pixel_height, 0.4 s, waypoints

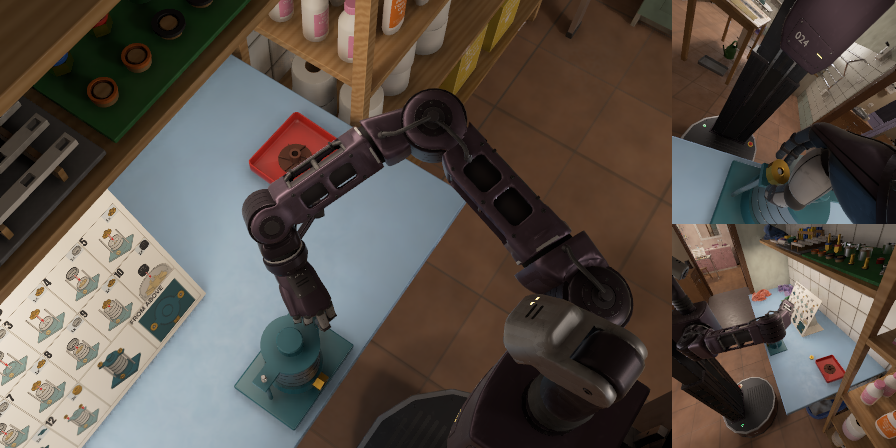R -27 1134 364, 0 100 0, 54 -1 -84, 32, tips 13 17 105, 20 62 106, 5 61 106, -8 34 55, -18 33 49. Base. Camera 1305, 1 91 41, 100 -1 0

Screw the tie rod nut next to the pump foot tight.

R315305170501499500499t500500500i500500500m500500500r500500500l500500501 B500500500
